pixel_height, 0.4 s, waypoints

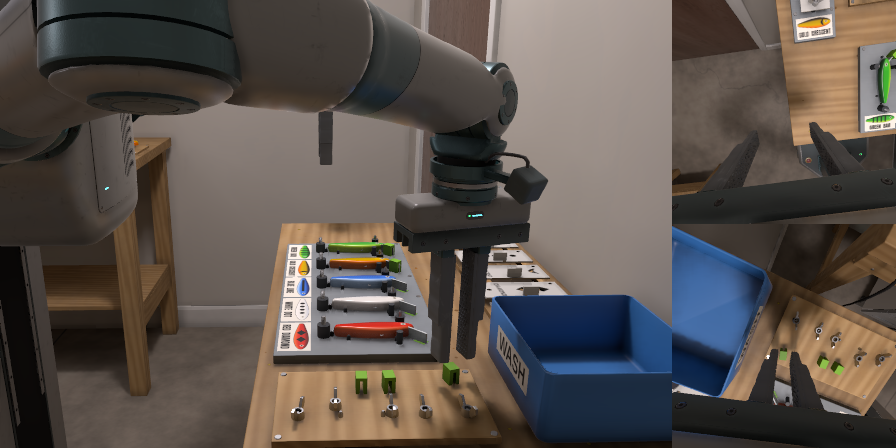R 127 306 577, 0 100 0, -95 0 -30, 19. L -21 215 1232, 0 100 0, 5 0 -100, 80. Base. Camera 350, 0 28 96, 100 0 0

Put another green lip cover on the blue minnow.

R452364022500496500500 L324154135 B500500500
